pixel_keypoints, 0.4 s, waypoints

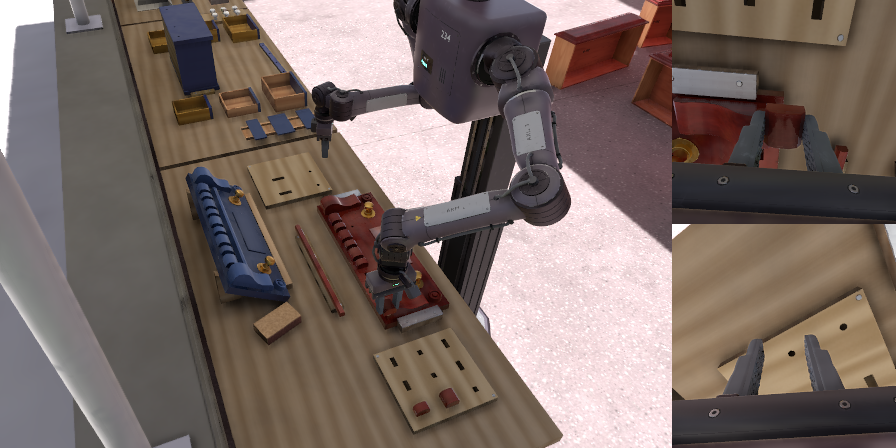R -35 -248 1783, -1 73 68, -7 68 -73, 37. L 127 202 1310, -1 73 68, -93 25 -28, 33. Base. Camera 1137, 1 -73 -68

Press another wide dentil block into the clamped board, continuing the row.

R488343500 L535508592530558591536555583 B500500500
